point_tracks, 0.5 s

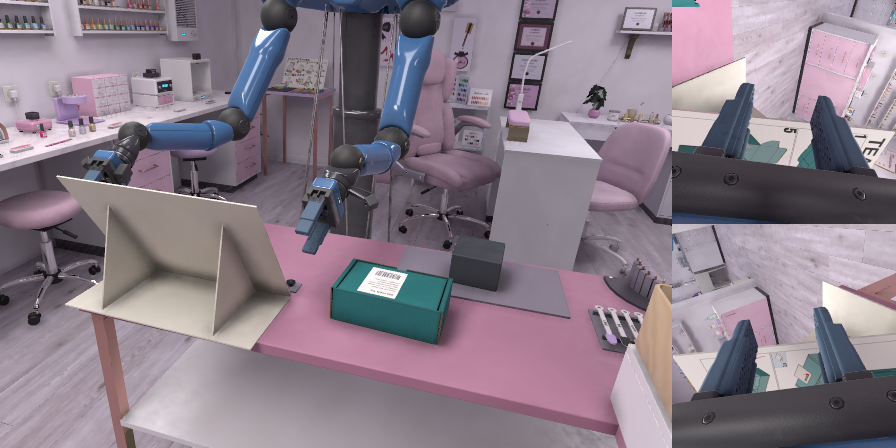R -551 -48 1044, -19 77 -61, 6 63 78, 50. L -56 28 909, -36 75 -56, -16 -64 -75, 50. Base. Camera 546, 4 -92 -39
0: (113.9, 164.1, 1.117)
1: (80.7, 190.8, 1.017)
2: (95.5, 211.5, 1.071)
10: (329.2, 193.7, 0.976)
11: (302.6, 226.2, 0.882)
12: (310.1, 248.4, 0.935)
base: (0.000, 0.000, 0.000)

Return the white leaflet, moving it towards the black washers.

0: (106.9, 183.7, 1.079)
1: (71.8, 213.5, 0.979)
2: (87.6, 233.7, 1.033)
10: (307.0, 214.2, 0.948)
11: (277.2, 250.1, 0.855)
12: (286.3, 271.5, 0.907)
